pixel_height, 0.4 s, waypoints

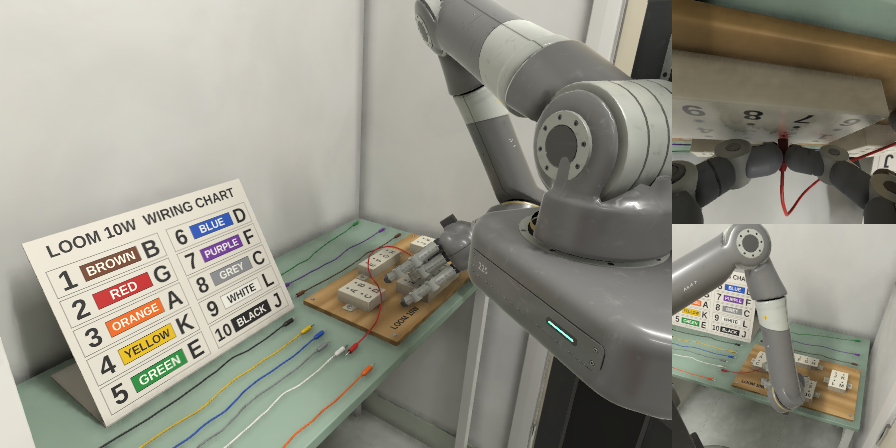R 181 512 957, -68 66 30, -44 -5 -89, 1, tips 0 -13 158, 30 95 176, 0 11 161, -30 95 176. Base. Camera 562, 0 38 92, 100 -1 0

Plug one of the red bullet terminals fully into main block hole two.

R413268056499500500506t500496500i500500500m500504500r500500500 B500500500
